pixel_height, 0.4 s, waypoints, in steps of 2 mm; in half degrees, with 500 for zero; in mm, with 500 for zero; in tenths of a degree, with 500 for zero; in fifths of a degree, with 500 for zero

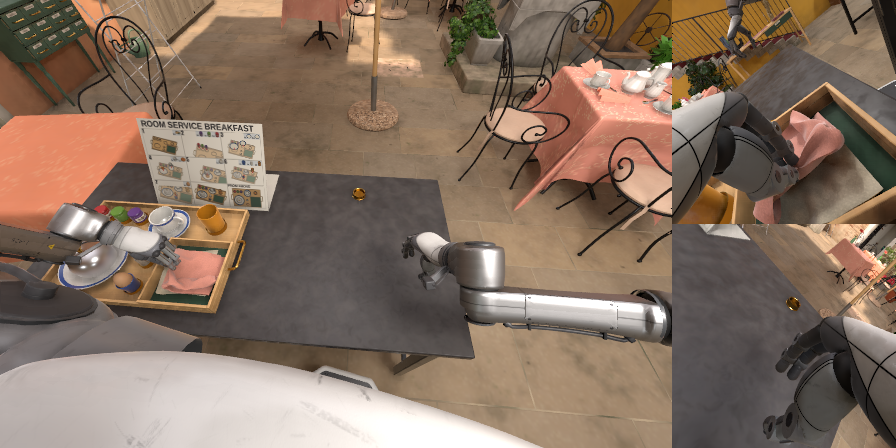R 211 623 311, 0 100 0, -29 0 96, 51, tips 13 17 134, 26 84 135, 7 85 135, -11 43 72. L -481 682 341, 22 98 -1, -97 22 8, 0, tips 17 -43 133, 25 -57 135, 9 -56 135, -11 -46 61. Base. Head 14 54. Camera 1574, 0 81 58, 100 0 0

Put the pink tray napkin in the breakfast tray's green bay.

R414264476t500500500m500499500r500500500 L168264444500500498500t502477490i498511495m497512494r500501501 B500500500
